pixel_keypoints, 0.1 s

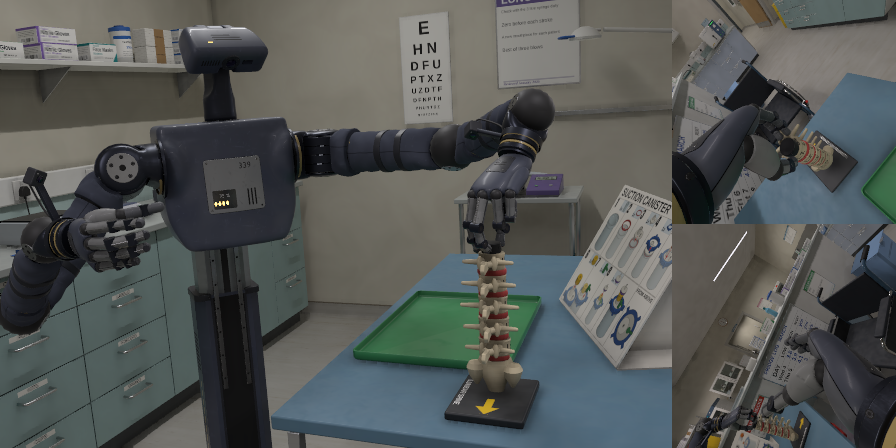R -266 -9 972, 97 -24 -3, 4 26 -97, 96, tips 15 -12 123, 21 106 124, 4 106 125, -13 107 122, -28 104 102. L 242 27 1081, 7 98 17, 71 -17 68, 35, tips 15 -21 124, 24 -72 125, 7 -72 125, -10 -40 63, -22 -40 56. Camera 492, -7 -98 -17

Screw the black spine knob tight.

R231520500 L650410500661519499644529501t500500500i500500500m500500500r500500502l500500502
